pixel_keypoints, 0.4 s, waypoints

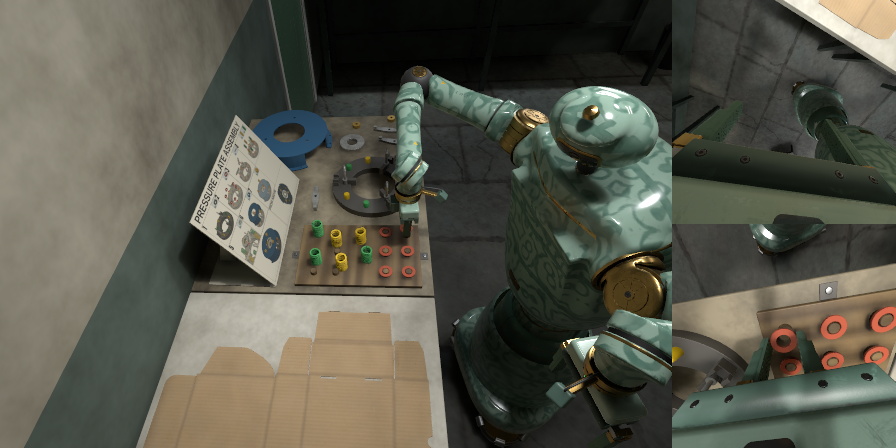R 197 6 1155, 8 65 75, -1 76 -66, 35. L 381 283 648, 8 65 75, -14 -74 66, 110. Base. Camera 925, -8 -65 -75

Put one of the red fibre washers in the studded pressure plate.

R534413537538452530533468539 L769722500 B500500500
